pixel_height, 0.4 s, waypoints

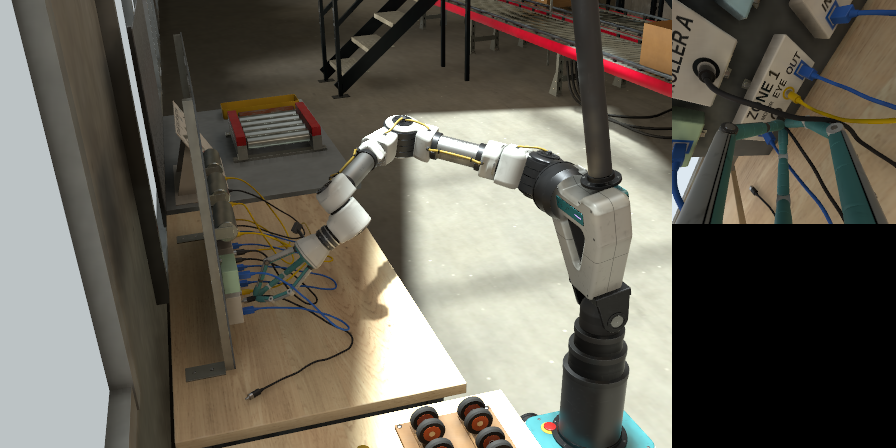R -247 889 1501, -81 56 -19, 54 83 12, 2, tips 0 -5 198, 8 3 200, -8 3 200. Base. Camera 986, -3 43 90, 100 7 0

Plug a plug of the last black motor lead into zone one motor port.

R255296092497500513498t500501500i493498498m506498498 B500500500
